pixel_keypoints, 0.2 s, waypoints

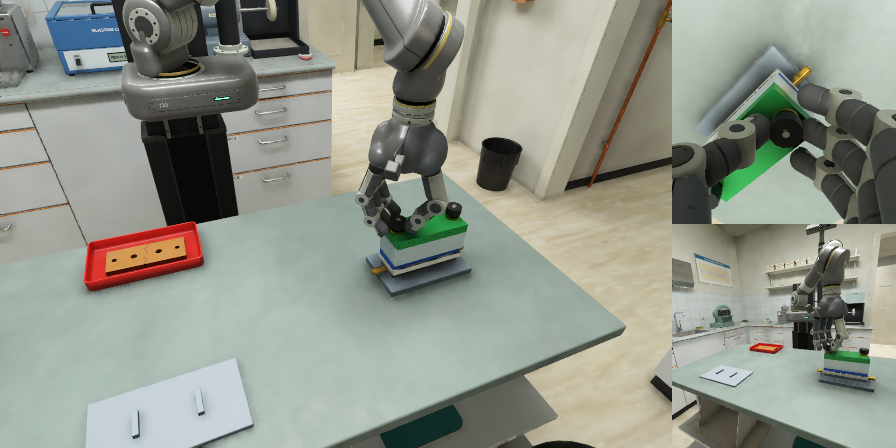R 106 -10 704, -1 80 60, -91 -26 33, 22, tips 0 -22 176, 30 19 177, 0 23 179, -30 17 177. Base. Camera 545, 2 -80 -60

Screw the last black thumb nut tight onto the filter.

R570393500571496496552484503t500501500i500499500m500500501r500499500 B500500500
